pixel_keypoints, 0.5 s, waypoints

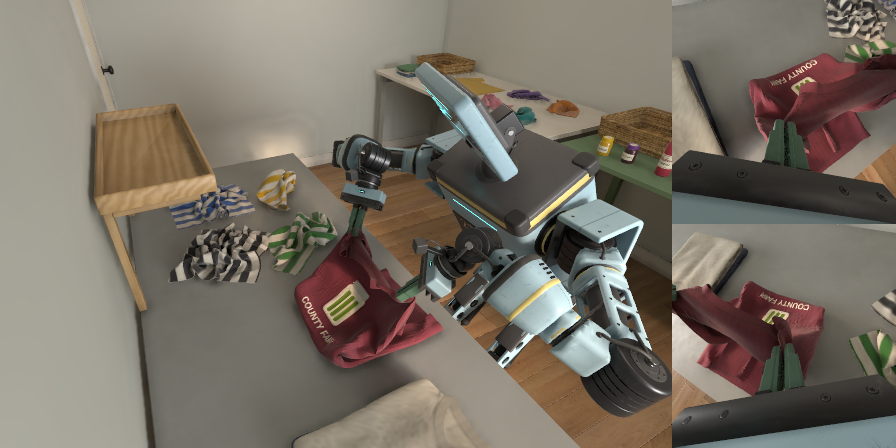R 46 19 1079, -29 96 -4, -89 -26 37, 4. L 149 156 892, -61 56 56, 24 -54 80, 4. Base. Camera 1611, 0 -83 -56

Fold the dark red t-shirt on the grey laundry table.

R524437460504499465499495466 L595541486551585465554598457 B500500500
